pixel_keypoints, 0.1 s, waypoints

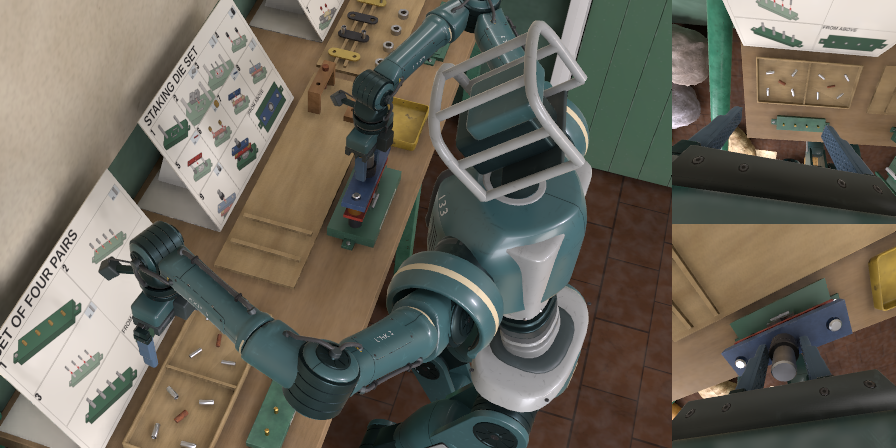R 63 -115 2016, -2 63 77, 50 -66 56, 43. L -256 166 1572, -2 63 77, 46 -68 57, 110. Base. Camera 1608, 2 -63 -77

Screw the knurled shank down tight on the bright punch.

R533350500532430499528395501 L328589500 B500500500
